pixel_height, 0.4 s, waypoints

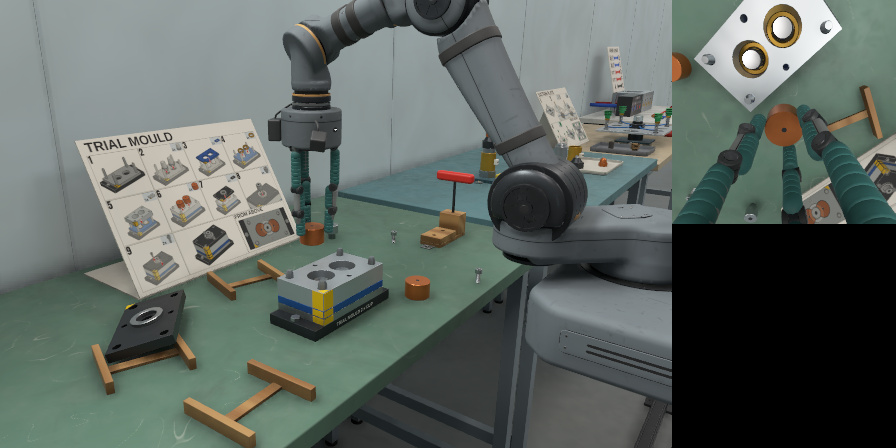R -44 285 918, -1 100 1, -62 0 -78, 43. Base. Camera 411, 0 30 95, 100 1 0

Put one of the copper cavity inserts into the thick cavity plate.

R318237131500501500494
